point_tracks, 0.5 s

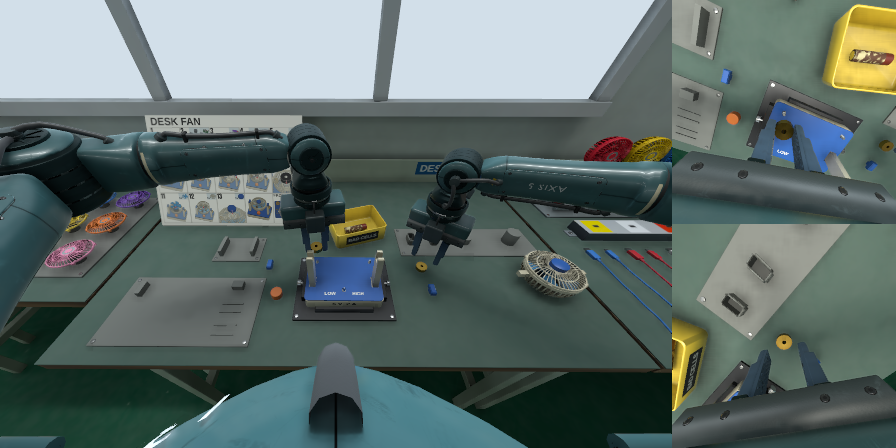R 205 68 509, 0 75 66, 81 38 -44, 39. L -42 44 474, 0 74 67, 99 -11 13, 24. Base. Head 0 42. Camera 448, 0 -74 -67
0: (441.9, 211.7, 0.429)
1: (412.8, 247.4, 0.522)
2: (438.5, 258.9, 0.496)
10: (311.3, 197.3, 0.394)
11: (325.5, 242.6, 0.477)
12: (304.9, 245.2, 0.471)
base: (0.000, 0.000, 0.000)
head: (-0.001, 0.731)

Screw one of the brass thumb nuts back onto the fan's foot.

0: (442.1, 211.8, 0.429)
1: (413.0, 247.5, 0.522)
2: (438.6, 258.9, 0.496)
10: (311.8, 204.6, 0.406)
11: (323.0, 247.9, 0.488)
12: (308.0, 249.8, 0.484)
head: (-0.001, 0.730)
